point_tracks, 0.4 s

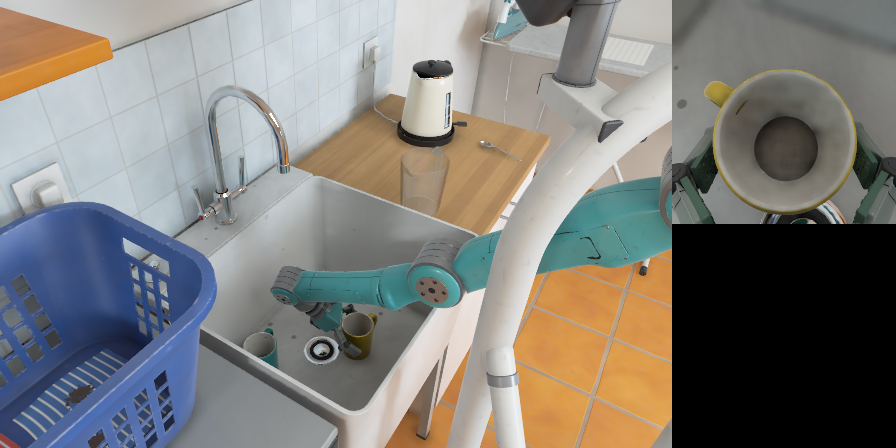R 59 282 1313, 72 59 37, -11 61 -78, 96. Camera 1086, 0 -78 -62
0: (323.9, 310.1, 1.269)
1: (360.3, 318.1, 1.358)
2: (357.0, 354.3, 1.268)

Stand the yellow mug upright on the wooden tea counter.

0: (324.1, 310.3, 1.268)
1: (359.8, 325.4, 1.338)
2: (357.9, 346.2, 1.287)
